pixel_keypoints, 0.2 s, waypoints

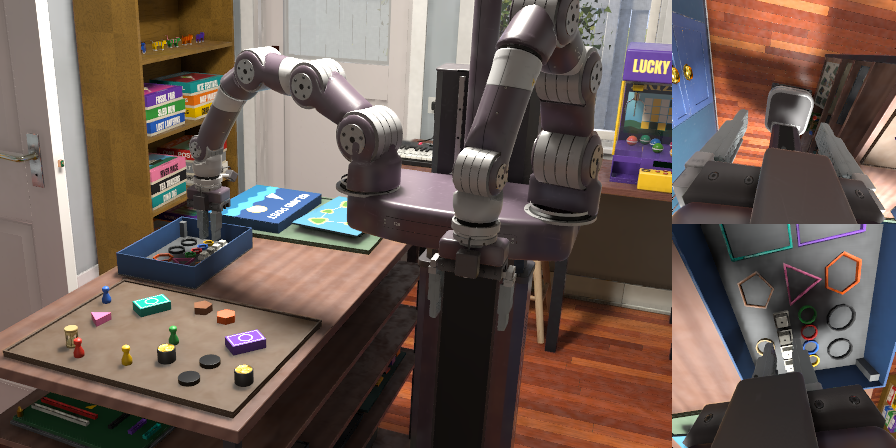R -313 26 1906, -2 94 35, -93 -14 34, 24. L 202 136 1170, -1 94 34, -92 -14 36, 94. Base. Camera 738, 2 -94 -34

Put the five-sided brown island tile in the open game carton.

R371427480386501477359495483 L636522500595621500668642500 B500500500
